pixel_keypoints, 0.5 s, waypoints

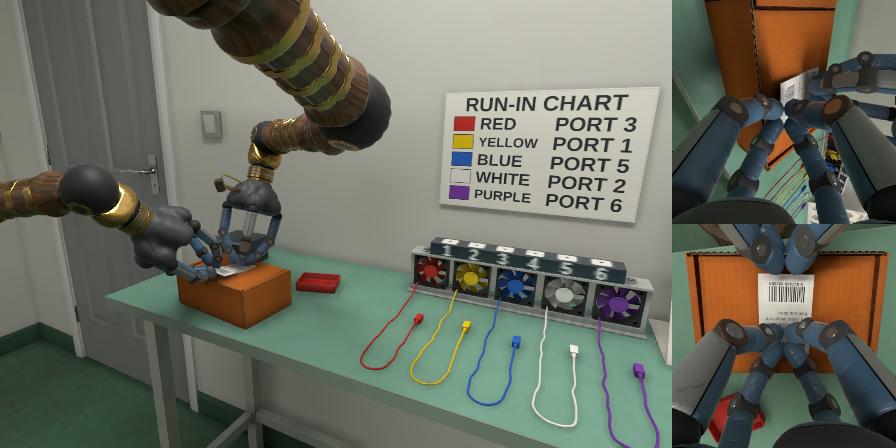R -214 77 931, -20 98 -7, -20 3 98, 7, tips 0 -14 179, 14 0 179, 0 13 178, -13 -1 178. L -268 88 856, 43 50 75, -30 -70 64, 9, tips 0 14 179, 14 0 179, 0 -14 179, -14 0 179. Base. Camera 416, 0 -97 -25

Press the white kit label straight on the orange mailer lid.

R417475501406553495406551506t500500500i501500499m497511505r491505504 L324520486367552490368571485t500500500i500500500m500500501r500500500 B500500500
